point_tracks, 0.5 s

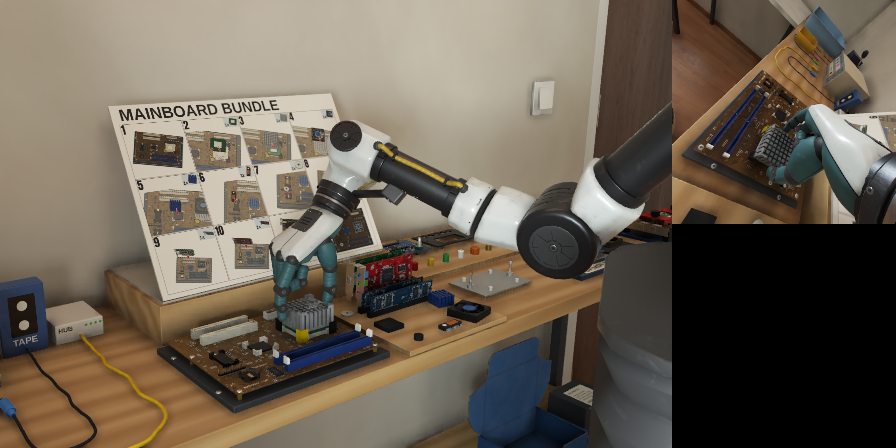R -45 116 1024, -2 97 26, -77 15 -62, 42, tips 15 7 124, 15 85 125, 6 44 68, -10 43 60, -21 40 54. Base. Camera 432, 1 -97 -26
0: (304.2, 223.1, 0.993)
1: (320.7, 299.8, 1.043)
2: (285.7, 309.4, 1.005)
3: (0.015, 0.007, 0.124)
4: (0.015, 0.085, 0.125)
5: (0.006, 0.044, 0.068)
6: (-0.010, 0.043, 0.060)
7: (-0.021, 0.040, 0.054)
base: (0.000, 0.000, 0.000)

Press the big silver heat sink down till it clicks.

0: (305.4, 211.9, 0.991)
1: (321.6, 289.5, 1.040)
2: (287.1, 298.5, 1.003)
3: (0.015, 0.009, 0.124)
5: (0.006, 0.044, 0.073)
6: (-0.010, 0.040, 0.065)
7: (-0.021, 0.039, 0.059)
